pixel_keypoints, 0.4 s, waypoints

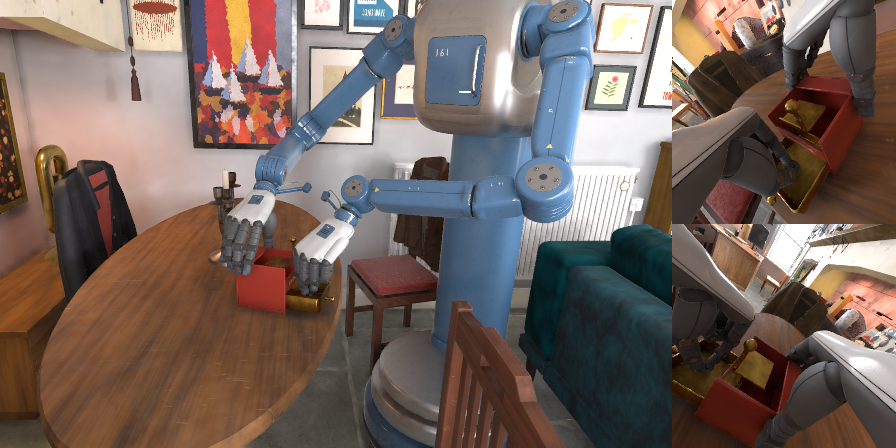R -212 102 1216, -7 99 12, -24 10 -96, 132, tips 21 -11 177, 30 147 178, 5 138 180, -18 137 172, -39 138 151. L -70 165 1191, -13 91 39, 68 -20 71, 0, tips 21 -51 177, 23 -79 179, 9 -62 96, -14 -58 86, -30 -57 78. Camera 583, 3 -95 -31

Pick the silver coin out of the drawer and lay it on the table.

R423490499431548495409564508t500522504i499484504m500487500r500499501l500500500 L478522494t501495499i501505498m500500500r500500501l500500500
